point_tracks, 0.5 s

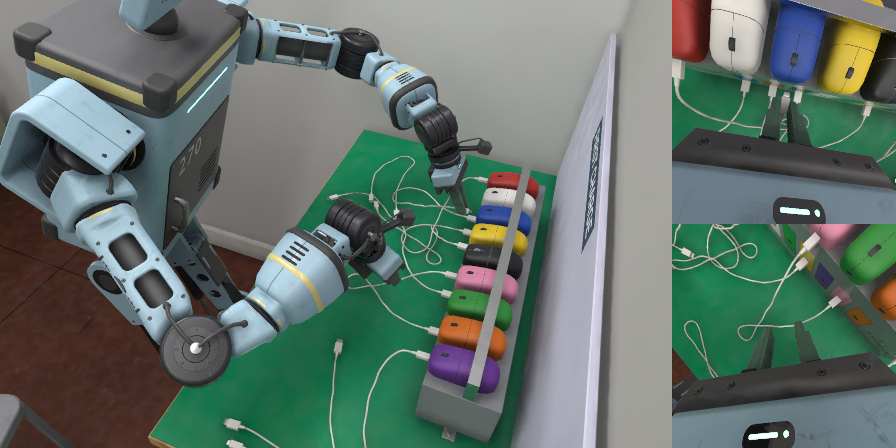R 101 96 1042, 35 46 82, 63 53 -57, 30. L 288 -41 1226, 38 78 50, -39 62 -68, 11. Base. Camera 917, 3 -74 -67
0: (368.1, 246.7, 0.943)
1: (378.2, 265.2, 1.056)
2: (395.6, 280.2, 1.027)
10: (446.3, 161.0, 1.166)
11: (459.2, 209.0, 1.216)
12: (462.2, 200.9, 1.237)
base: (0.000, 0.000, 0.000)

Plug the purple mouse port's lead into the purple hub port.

0: (347.7, 279.9, 0.924)
1: (349.1, 290.8, 1.042)
2: (371.9, 301.2, 1.024)
10: (447.1, 162.3, 1.169)
11: (460.5, 208.8, 1.221)
12: (462.5, 203.5, 1.235)
